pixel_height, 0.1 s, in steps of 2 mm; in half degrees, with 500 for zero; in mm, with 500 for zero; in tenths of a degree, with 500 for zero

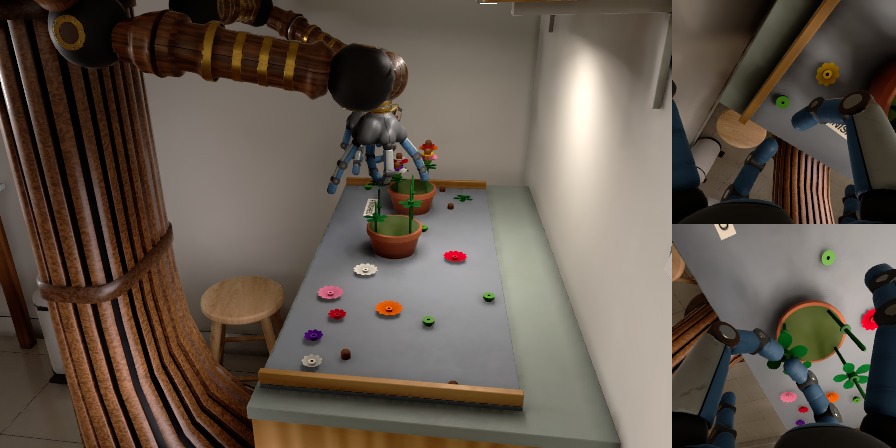R 90 503 1363, 0 100 -1, 29 -1 -96, 8, tips 0 -14 162, 122 0 174, 0 13 162, -122 0 175. L 81 571 1741, -1 100 -1, 96 1 -29, 31, tips 0 26 163, 146 0 157, 0 -25 163, -146 0 157. Base. Camera 1511, -1 41 91, 100 3 0

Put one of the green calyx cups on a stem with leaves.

R378184502501499499492t500502499i500500500m500497498r500500499 L367173450501497499501t500500500i500500500m500500500r500500500 B500500500
